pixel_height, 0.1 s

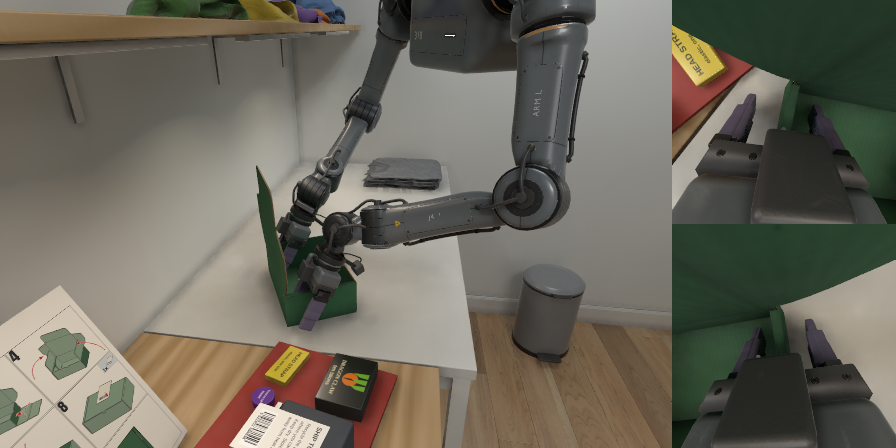R -164 553 964, -47 87 -13, -30 -2 95, 58. L -89 553 733, -45 87 -18, -33 2 94, 76. Base. Camera 582, -1 42 91, 100 3 0

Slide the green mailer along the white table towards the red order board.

R279259028500500500500 L300312028500500500518 B500500500
